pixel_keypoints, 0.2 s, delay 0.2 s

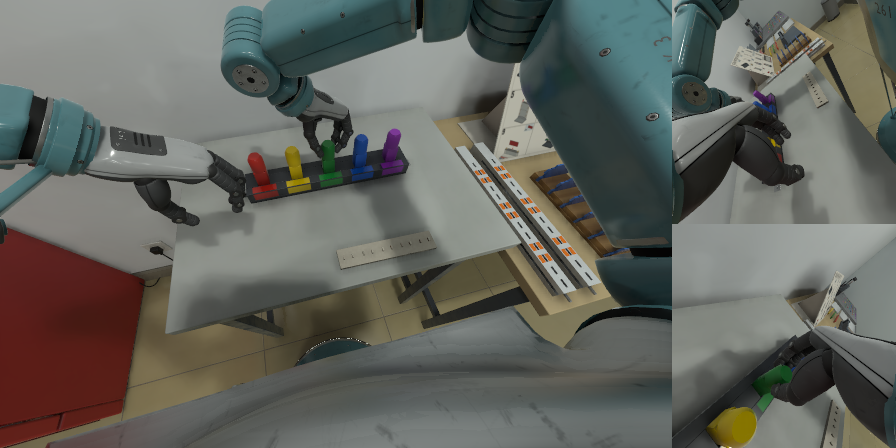R -18 -162 473, -1 50 87, 88 -41 25, 21, tips 10 28 124, 24 63 125, 7 66 126. L -177 -20 322, -1 49 87, -88 42 -24, 45, tips 15 -17 124, 23 -77 125, 6 -77 125. Base. Camera 422, 0 -50 -87

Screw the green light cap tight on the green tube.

R488298499485387505496383494t513523493i498490497m499488495 L319377502353492499401463503t500500500i500499500m500501500 B500500500
